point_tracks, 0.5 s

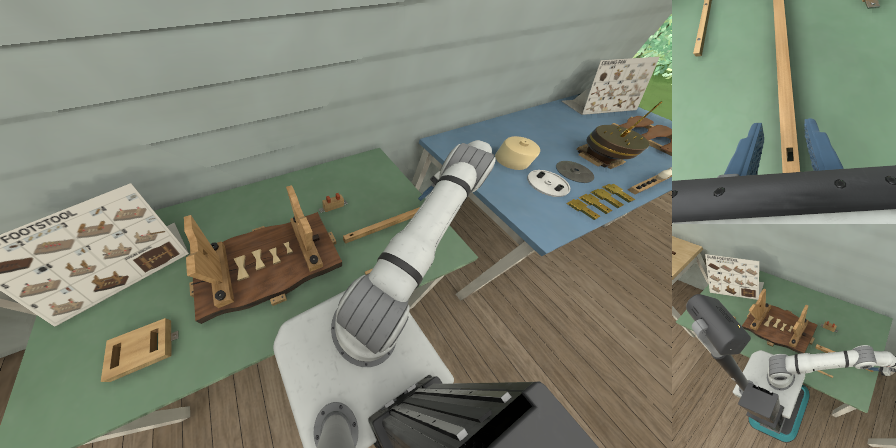R 370 -90 927, -65 65 41, -40 -74 54, 41. Base. Camera 777, 0 -59 -81
0: (449.1, 180.2, 0.878)
1: (429.0, 206.3, 0.910)
2: (419.9, 196.2, 0.943)
base: (0.000, 0.000, 0.000)

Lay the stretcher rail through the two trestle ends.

0: (446.5, 183.8, 0.896)
1: (426.8, 209.3, 0.929)
2: (418.0, 199.2, 0.962)
